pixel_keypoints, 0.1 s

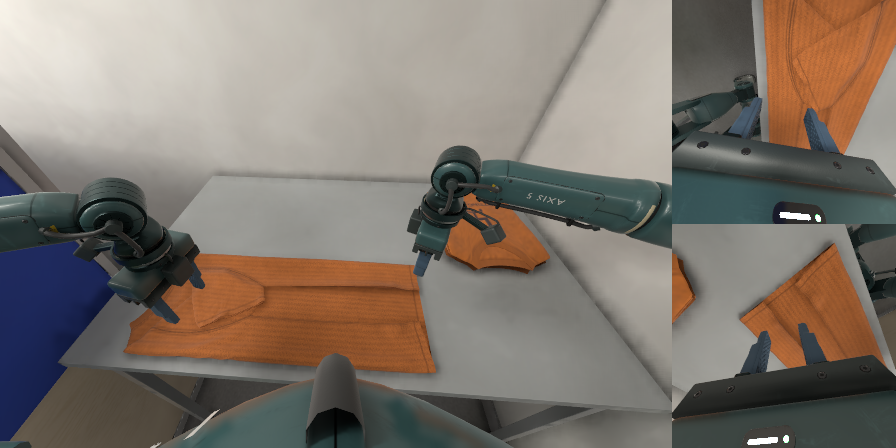R 177 77 506, 0 74 67, -47 60 -65, 40. L -272 135 444, 0 74 68, 25 -65 71, 60. Base. Head 0 42. Camera 570, 0 -74 -67

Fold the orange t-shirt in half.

R601488500588540500581570500 L316546499 B499471528
